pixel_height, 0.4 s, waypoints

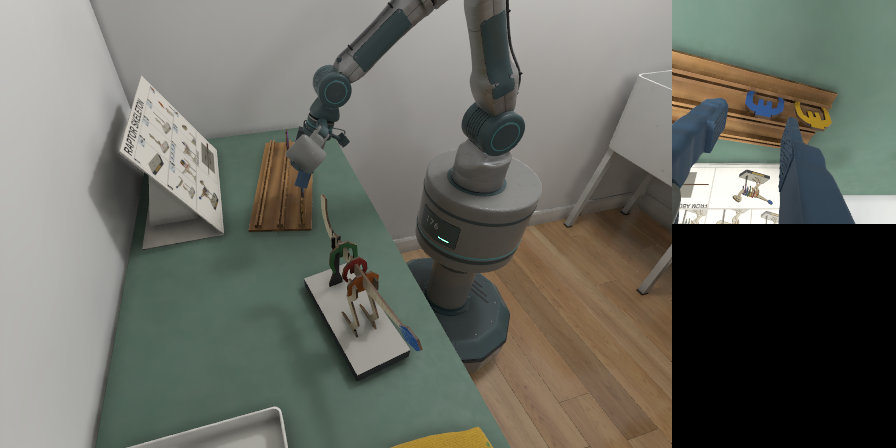R -86 556 789, -31 94 -12, 4 -11 -99, 60. Camera 649, 0 66 75, 100 0 0

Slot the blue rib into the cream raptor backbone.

R302192055500500500500
